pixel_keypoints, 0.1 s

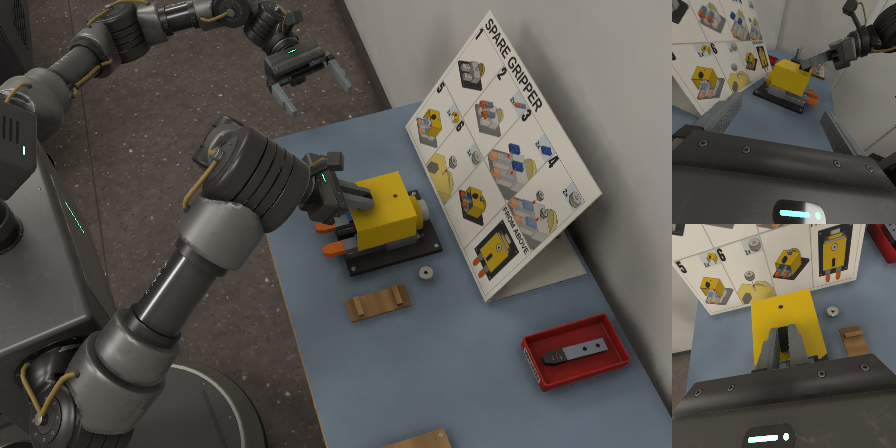R 48 -44 1292, 76 15 63, 28 80 -53, 13. L -31 -239 1435, 52 77 -38, -85 43 -29, 110. Base. Camera 1190, -5 -55 -84

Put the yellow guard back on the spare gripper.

R472445503525456500529470506 L452247500 B500500500
